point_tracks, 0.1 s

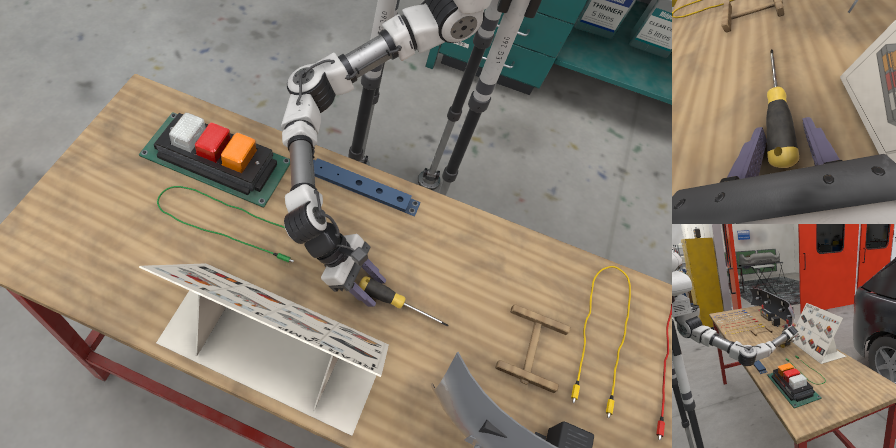R 80 139 1196, 62 63 46, -41 77 -50, 48. Base. Camera 1106, 8 -51 -86
0: (337.8, 254.5, 1.140)
1: (379.1, 275.9, 1.213)
2: (367.0, 302.5, 1.179)
base: (0.000, 0.000, 0.000)

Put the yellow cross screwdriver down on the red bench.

0: (338.0, 254.5, 1.140)
1: (379.2, 275.9, 1.212)
2: (367.1, 302.5, 1.179)
